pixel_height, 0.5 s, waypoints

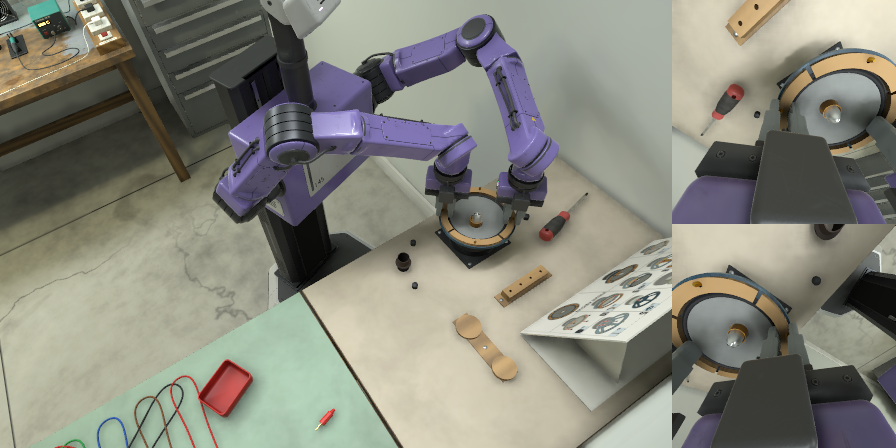R 166 898 690, 0 100 0, -97 0 23, 15. L 315 898 655, 0 100 -1, -97 0 23, 15. Base. Camera 1000, -8 80 59, 99 10 0

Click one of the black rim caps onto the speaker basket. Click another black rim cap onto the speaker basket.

R444208104500500500515 L511215105500500501515 B500500500
